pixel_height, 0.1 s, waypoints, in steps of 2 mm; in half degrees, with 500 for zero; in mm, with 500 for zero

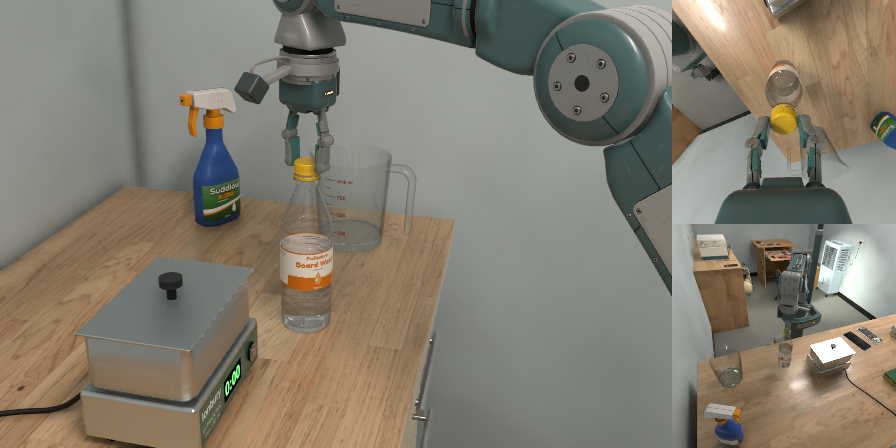R -29 274 846, 0 100 0, -82 -1 58, 31. Camera 1403, 1 39 92, 100 -2 0

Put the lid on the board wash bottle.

R306164561499527500469
